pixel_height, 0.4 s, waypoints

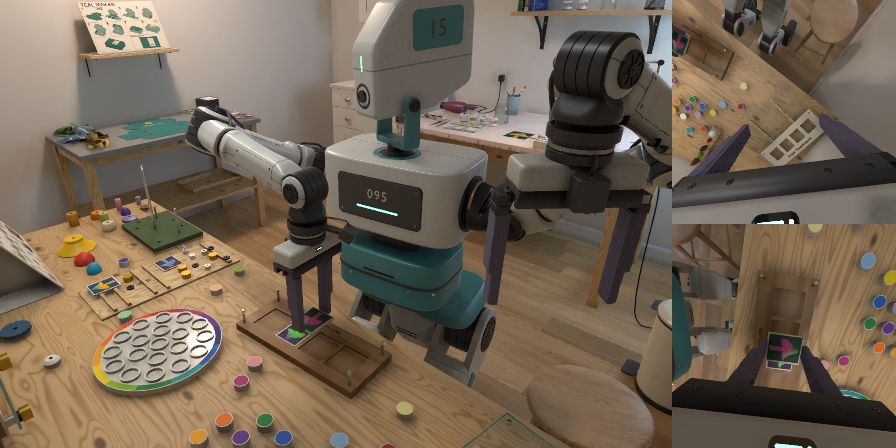R -61 533 723, -1 100 0, -65 0 -76, 63. L 248 319 470, -1 100 1, 100 1 -2, 128. Base. Camera 617, -1 43 90, 100 3 0

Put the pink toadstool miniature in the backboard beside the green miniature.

R318324067499500500491 L548290298 B500500500
